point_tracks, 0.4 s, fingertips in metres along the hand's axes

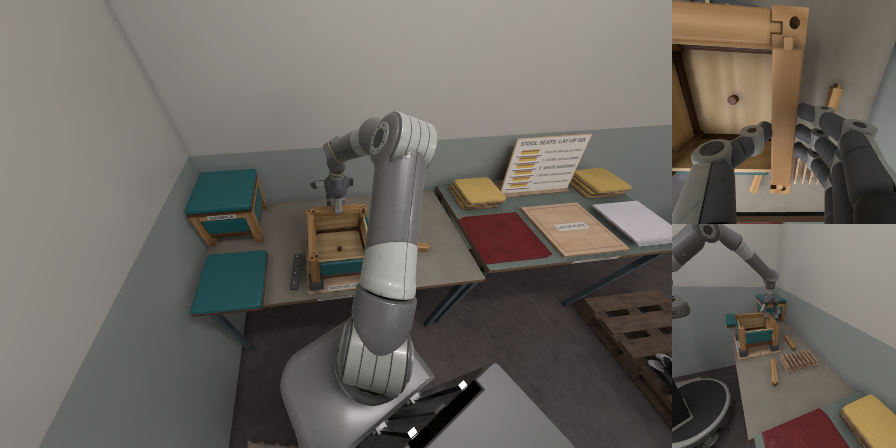R 3 -74 1023, 0 63 77, -12 -77 63, 26, tips 0 -26 175, 30 23 178, 0 23 178, -30 23 178. Base. Head -31 49. Camera 970, 0 -66 -75
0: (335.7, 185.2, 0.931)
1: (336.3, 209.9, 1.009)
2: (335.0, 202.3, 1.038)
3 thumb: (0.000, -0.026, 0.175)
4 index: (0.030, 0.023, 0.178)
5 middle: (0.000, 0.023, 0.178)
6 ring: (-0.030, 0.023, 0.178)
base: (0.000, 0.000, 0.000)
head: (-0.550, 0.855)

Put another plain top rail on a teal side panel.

0: (335.5, 187.6, 0.939)
1: (335.9, 210.5, 1.023)
2: (335.1, 205.4, 1.042)
3 thumb: (0.000, -0.003, 0.166)
4 index: (0.030, 0.011, 0.174)
5 middle: (0.000, 0.010, 0.174)
6 ring: (-0.030, 0.009, 0.173)
head: (-0.547, 0.855)
